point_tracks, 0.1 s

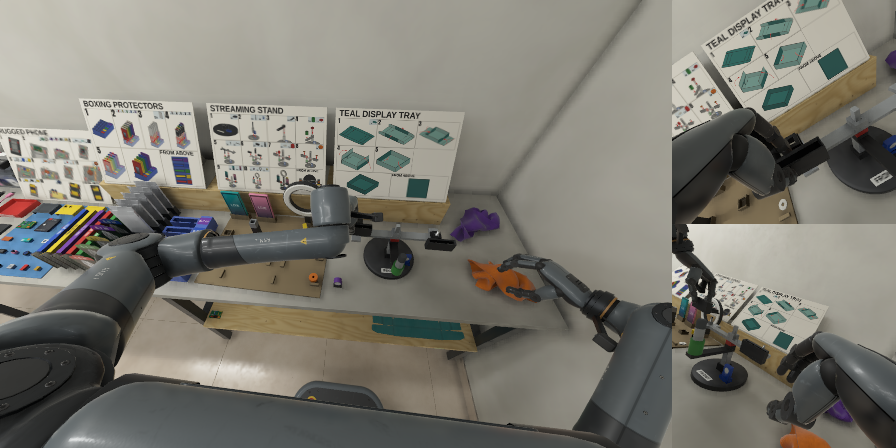R 441 140 570, -46 24 86, -19 -97 17, 36, tips 17 20 124, 26 73 125, 6 73 125, -15 73 121. L 44 5 633, 15 63 77, -10 78 -62, 12, tips 16 -31 123, 25 -59 125, 6 -60 124, -14 -43 57. Head 6 50. Camera 709, 0 -64 -77
0: (572.7, 276.1, 0.467)
1: (511.8, 289.0, 0.565)
2: (504.7, 266.9, 0.575)
3: (0.017, 0.020, 0.124)
4: (0.026, 0.073, 0.125)
5: (0.006, 0.073, 0.125)
6: (-0.015, 0.073, 0.121)
10: (346.1, 193.9, 0.541)
11: (350.4, 229.2, 0.623)
12: (351.0, 220.4, 0.643)
13: (0.016, -0.031, 0.123)
14: (0.025, -0.059, 0.125)
15: (0.006, -0.060, 0.124)
16: (-0.014, -0.043, 0.057)
head: (0.102, 0.873)

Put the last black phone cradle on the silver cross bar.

0: (572.5, 276.0, 0.467)
1: (511.7, 289.0, 0.565)
2: (504.6, 266.7, 0.575)
3: (0.017, 0.021, 0.124)
10: (346.1, 196.5, 0.548)
11: (350.5, 229.5, 0.633)
12: (350.8, 224.0, 0.646)
13: (0.021, -0.059, 0.112)
14: (0.024, -0.042, 0.118)
15: (0.006, -0.046, 0.118)
